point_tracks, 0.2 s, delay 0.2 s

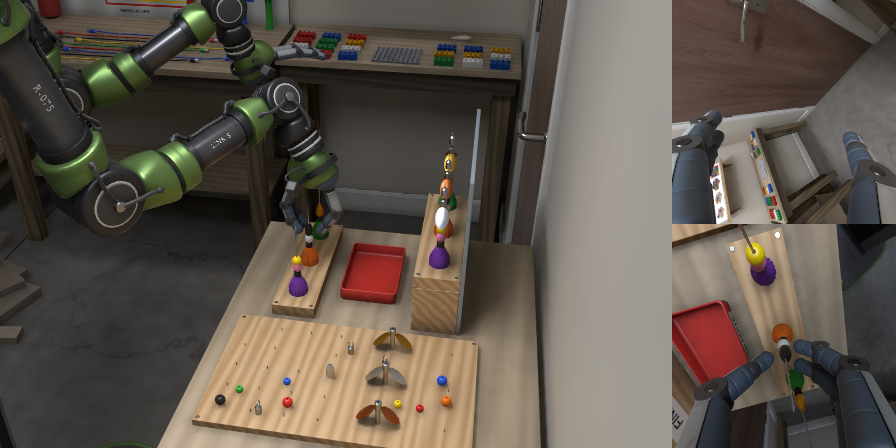R -45 2 1382, -5 83 55, -93 -24 27, 21, tips 0 -20 146, 12 19 147, -12 18 147. L -75 -286 1578, 77 29 57, -51 82 26, 126, tips 0 75 145, 12 -74 147, -12 -74 147. Base. Camera 826, -1 -85 -53
0: (312.5, 166.0, 1.316)
1: (320.6, 226.8, 1.376)
2: (299.6, 221.3, 1.388)
3: (0.000, -0.020, 0.146)
4: (0.012, 0.019, 0.147)
5: (-0.012, 0.018, 0.147)
10: (250.5, 59.8, 1.510)
11: (281.4, 114.6, 1.597)
12: (316.6, 52.9, 1.560)
13: (0.000, 0.075, 0.145)
14: (0.012, -0.074, 0.147)
15: (-0.012, -0.074, 0.147)
base: (0.000, 0.000, 0.000)

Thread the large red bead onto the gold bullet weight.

0: (311.9, 141.3, 1.290)
1: (320.3, 204.4, 1.351)
2: (298.7, 199.0, 1.362)
5: (-0.012, 0.019, 0.146)
10: (250.5, 59.8, 1.510)
11: (281.3, 114.6, 1.597)
12: (316.6, 52.9, 1.560)
